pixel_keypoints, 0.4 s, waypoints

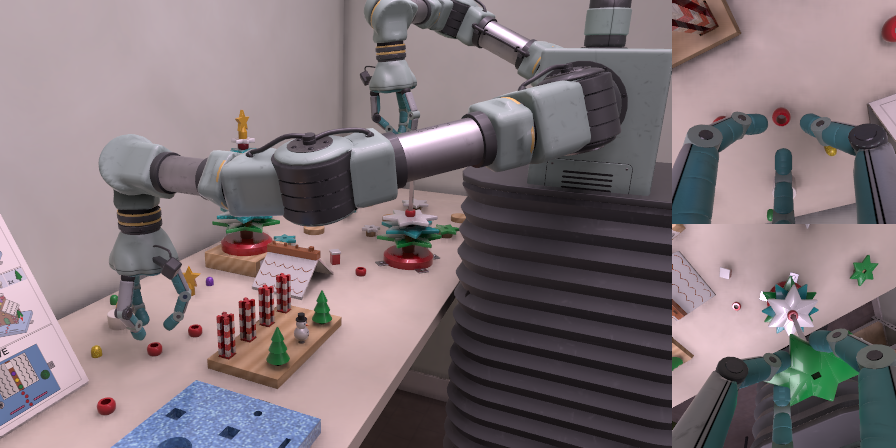R 124 -184 1161, 10 95 31, 99 -12 4, 33, tips 0 -1 143, 32 16 146, -32 16 146. L -279 149 846, -1 95 30, -31 28 -91, 36, tips 0 26 146, 22 -13 146, -22 -13 147. Base. Camera 455, 1 -95 -30

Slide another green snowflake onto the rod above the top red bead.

R555278502550368502568365501t500503498i482496495m518496495 L308533504304657504327632503t500500500i500500500m499499500 B500500500
